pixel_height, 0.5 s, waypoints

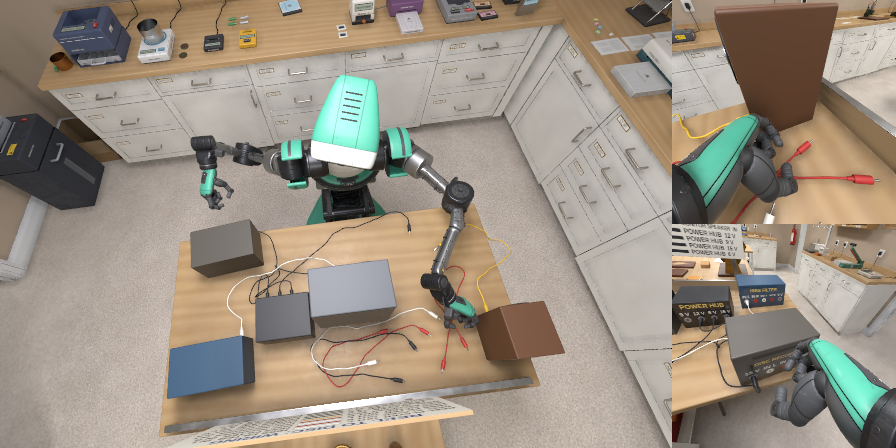R -455 956 547, 42 87 -24, -48 0 -88, 14, tips 17 27 106, 18 67 108, 6 43 74, -10 40 66, -21 39 60. L 353 1074 110, -1 83 -55, -100 -2 -1, 15, tips 17 -26 106, 17 -68 107, 6 -43 75, -10 -40 66, -21 -39 60. Base. Camera 1110, -5 90 43, 100 5 0

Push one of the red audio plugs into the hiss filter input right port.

R226202155500500500501t500500500i500500500m500500499r500500500l500500500 L462335027499495500499i500501500m500500499r500500500l501500500 B500500500
